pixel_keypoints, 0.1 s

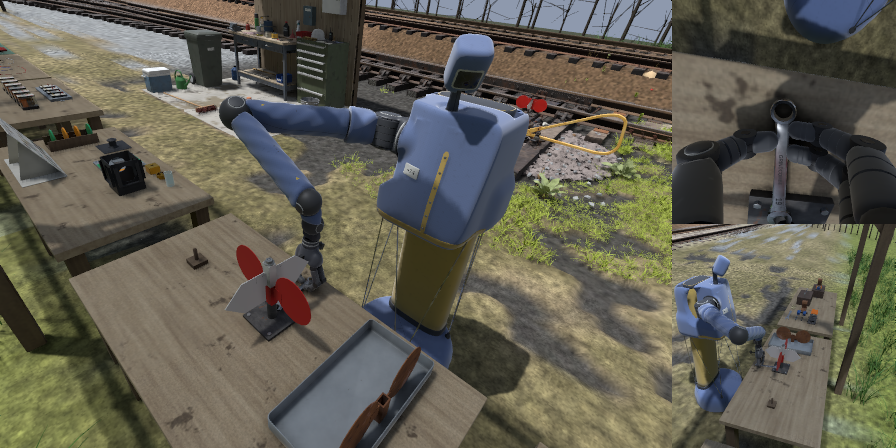R -114 229 1313, -13 87 47, 79 38 -48, 10, tips 0 -19 159, 15 14 160, -15 14 161. Base. Camera 945, 6 -82 -56

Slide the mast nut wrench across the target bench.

R473547502468585500472588504t500515491i500489495m500487493 B500500500
